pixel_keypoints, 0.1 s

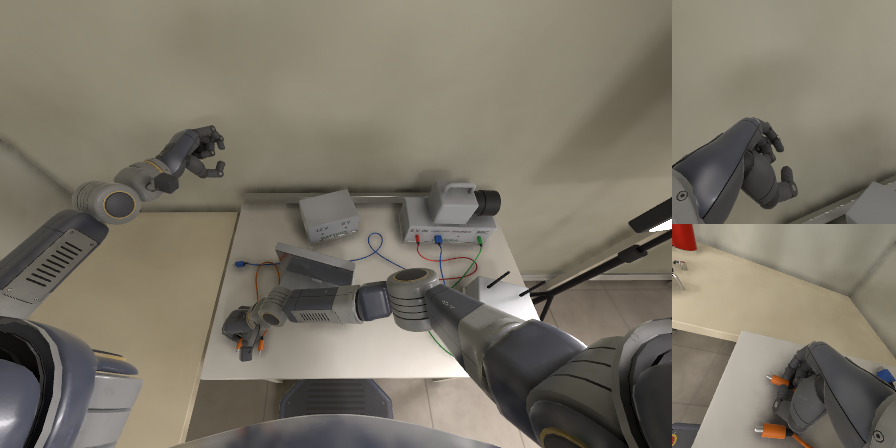R -260 326 723, -8 77 64, -96 -23 15, 0, tips 18 35 105, 19 56 106, 6 44 72, -10 40 64, -21 39 57. L -251 -152 589, 50 -2 87, 0 100 2, 12, tips 17 -28 107, 18 -66 108, 6 -43 74, -10 -40 66, -21 -39 60. Base. Head 0 56. Camera 777, 0 -56 -83

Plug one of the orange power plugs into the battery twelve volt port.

R399638496t500506497i501494497m500500497r500500497l501500498 L333378499389411499389386499t500500500i500500500m500500500r500500500l501500500 B500500500
